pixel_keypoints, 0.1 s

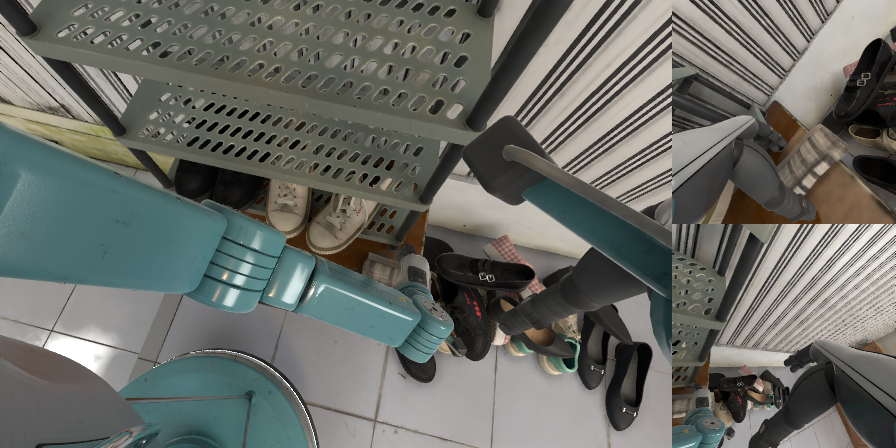R 173 38 241, -4 36 93, 85 -47 22, 96, tips 15 -12 123, 21 106 124, 4 106 125. L 130 118 681, -17 31 93, -31 88 -35, 85, tips 15 3 124, 21 -96 126, 4 -98 125. Camera 997, 4 -36 -93

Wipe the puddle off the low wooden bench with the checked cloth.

R904478498 L581570539553619535564553530t500495500i500504500m500505500
